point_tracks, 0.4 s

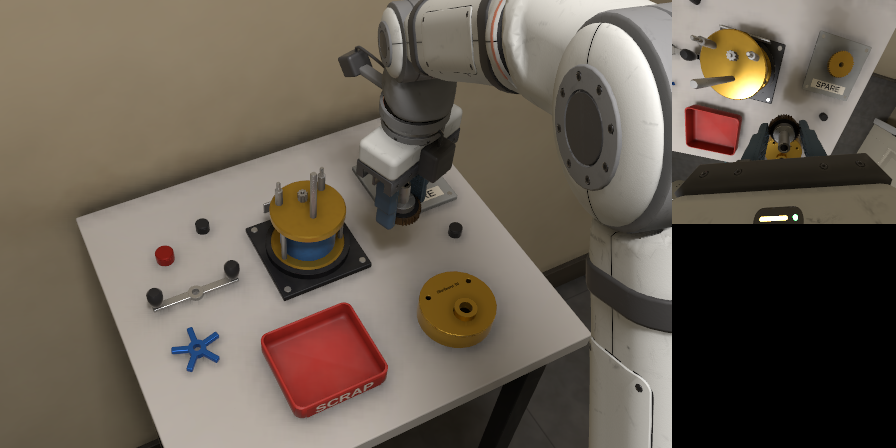R 73 -23 876, -3 64 77, 68 -55 48, 42. Camera 763, 3 -64 -77
0: (411.6, 123.2, 0.783)
1: (382.1, 218.1, 0.861)
2: (418.2, 187.7, 0.891)

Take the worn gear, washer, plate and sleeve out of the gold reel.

0: (423.4, 176.6, 0.842)
1: (400.2, 260.5, 0.920)
2: (422.5, 231.9, 0.948)
